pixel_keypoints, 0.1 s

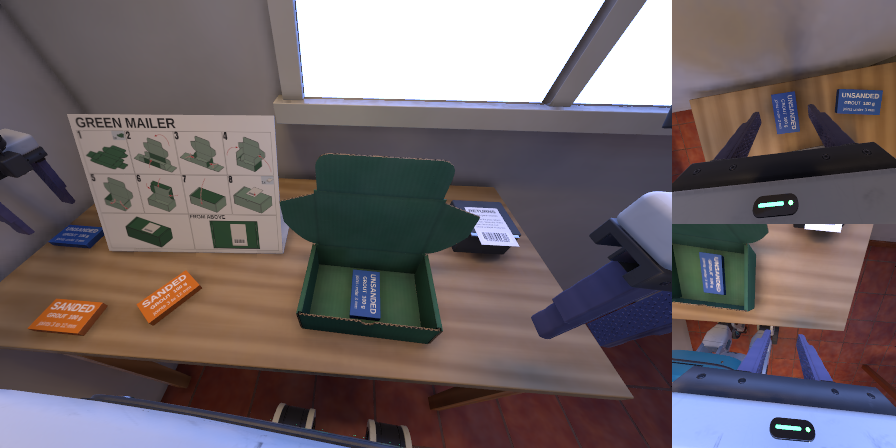R 262 113 244, 0 68 73, 99 10 -10, 49. L -657 -26 507, -24 65 73, 10 -73 68, 88. Base. Head 8 47. Camera 1245, 0 -68 -73

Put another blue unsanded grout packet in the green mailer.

R864565500 L184438552243473541200523548 B500500500
